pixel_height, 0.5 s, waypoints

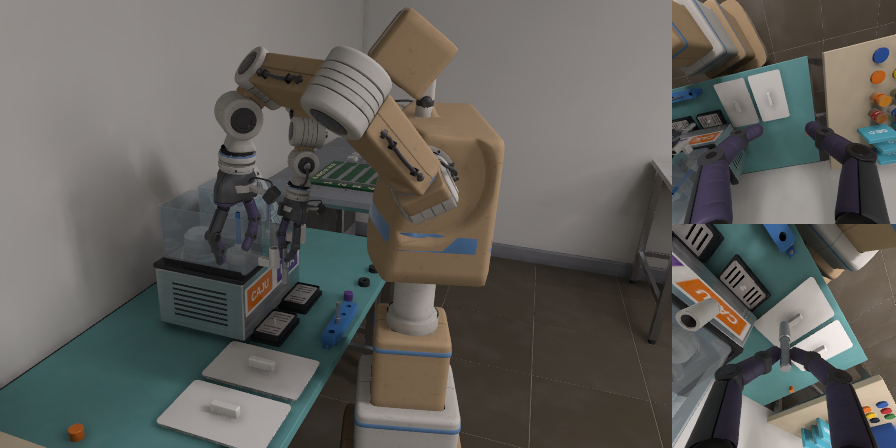R -111 572 1222, -18 98 -11, 49 -1 -87, 6, tips 0 -10 146, 0 13 146. L -166 393 859, -8 100 4, -50 0 -86, 48, tips 0 33 146, 0 -32 146. Base. Camera 868, 1 37 93, 100 -3 0

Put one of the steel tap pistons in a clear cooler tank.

R274218367499555499494t500512495i500482492 L233249474500500500501t500500499i500500500
